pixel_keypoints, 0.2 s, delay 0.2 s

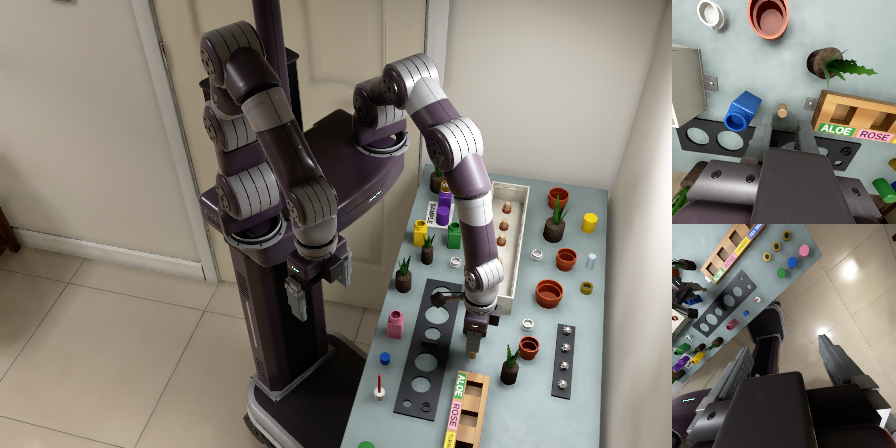R -26 123 1265, 5 70 71, -71 52 -47, 94. L 308 256 1613, 5 71 70, -27 69 -67, 34. Base. Camera 2210, -5 -70 -71

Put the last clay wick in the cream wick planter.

R480534500507577500461632500 L640631515 B500500500
